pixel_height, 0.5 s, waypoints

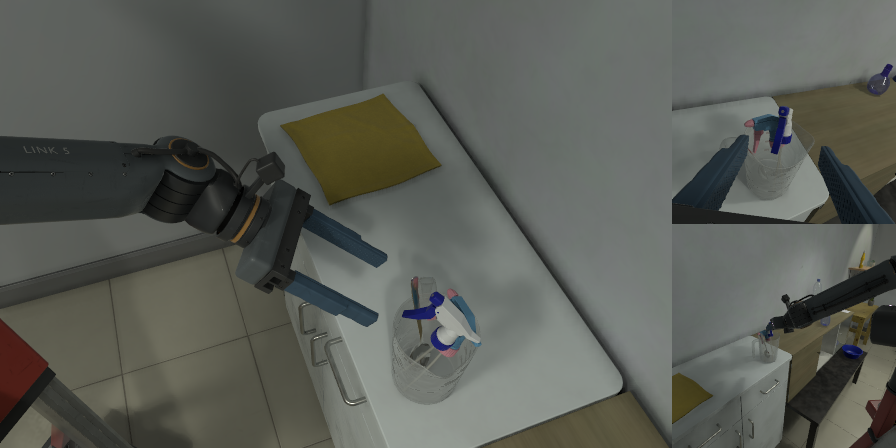R 46 631 402, 83 53 -17, -18 -4 -98, 80. Camera 869, 0 78 62, 100 0 0

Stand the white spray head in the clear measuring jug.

R354266273500500501500
